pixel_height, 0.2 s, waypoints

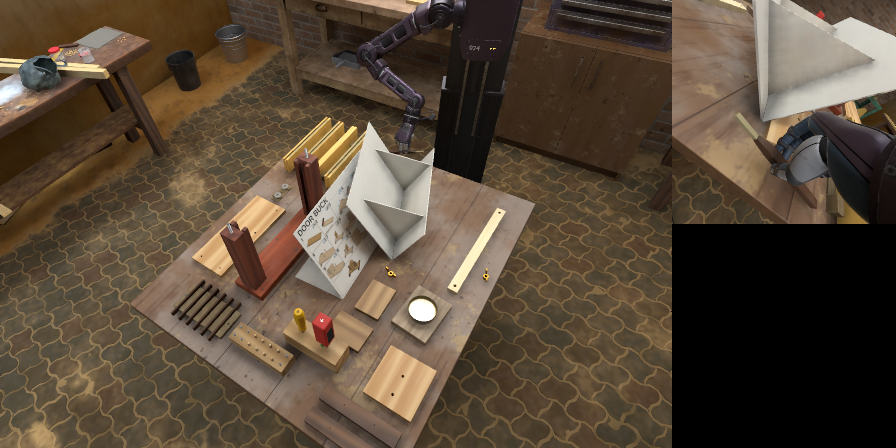R 198 1176 1353, 0 100 0, -54 0 -84, 9, tips 11 27 105, 20 48 105, 5 49 105, -9 35 47, -16 29 49. Base. Camera 1232, -6 77 64, 100 8 0

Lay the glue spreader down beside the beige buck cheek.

R405153042500500500491t503518494i498492496m499492497r500500500l501500500
